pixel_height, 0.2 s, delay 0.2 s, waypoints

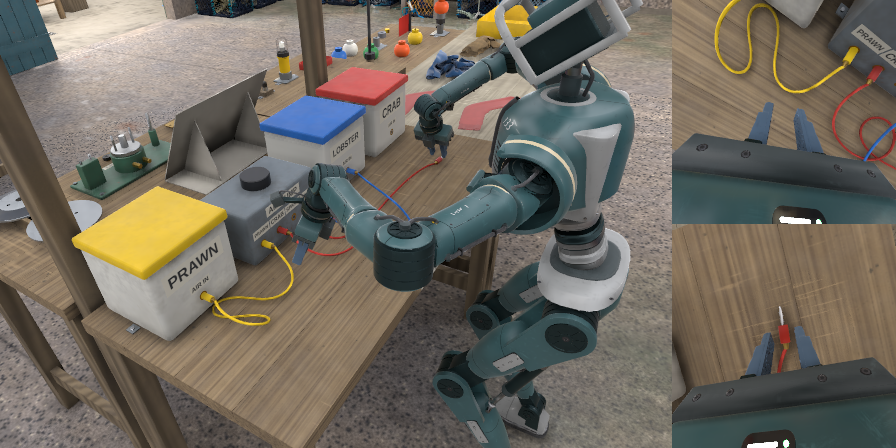R 277 773 1439, 25 90 36, 82 0 -57, 30. L -125 686 852, -36 93 10, 24 -1 97, 30. Base. Camera 816, -4 58 81, 100 7 0

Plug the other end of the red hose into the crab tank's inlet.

R436157023498507501500 B500499500
